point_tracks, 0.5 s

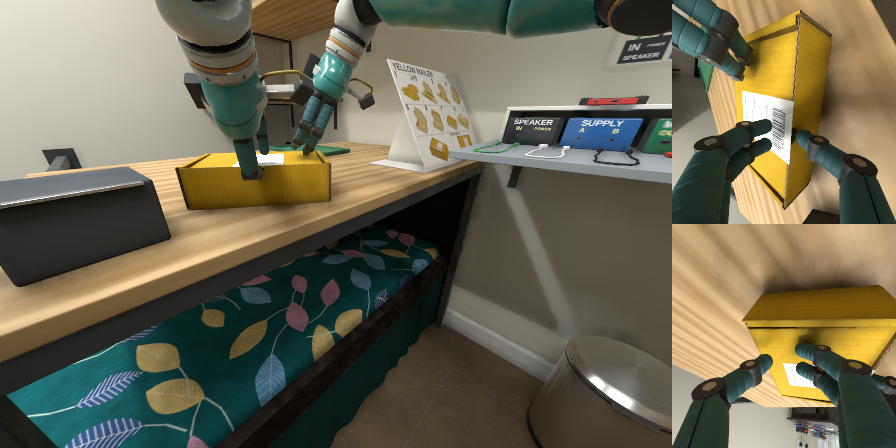R -64 -160 451, -48 71 51, 7 61 -79, 24, tips 0 -21 145, 12 20 147, -12 20 146. L -121 -99 354, -12 34 93, 13 94 -32, 26, tips 0 22 145, 12 -21 146, -12 -21 146. Base. Head 0 25. Camera 978, 0 -91 -42
0: (331.5, 75.4, 0.389)
1: (302.5, 136.2, 0.468)
2: (301.5, 143.9, 0.433)
3: (0.000, -0.021, 0.145)
4: (0.012, 0.020, 0.147)
5: (-0.012, 0.020, 0.146)
10: (232.5, 88.2, 0.242)
11: (255.5, 170.9, 0.347)
12: (254.8, 145.1, 0.362)
13: (0.000, 0.022, 0.145)
14: (0.012, -0.021, 0.146)
15: (-0.012, -0.021, 0.146)
base: (0.000, 0.000, 0.000)
head: (0.001, 0.437)

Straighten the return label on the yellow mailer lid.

0: (331.6, 80.3, 0.392)
1: (303.1, 139.5, 0.474)
2: (301.9, 148.7, 0.433)
3: (0.000, -0.020, 0.145)
4: (0.012, 0.034, 0.150)
5: (-0.012, 0.021, 0.146)
10: (232.1, 76.6, 0.242)
11: (255.3, 163.0, 0.346)
12: (254.6, 137.3, 0.361)
13: (0.000, 0.023, 0.145)
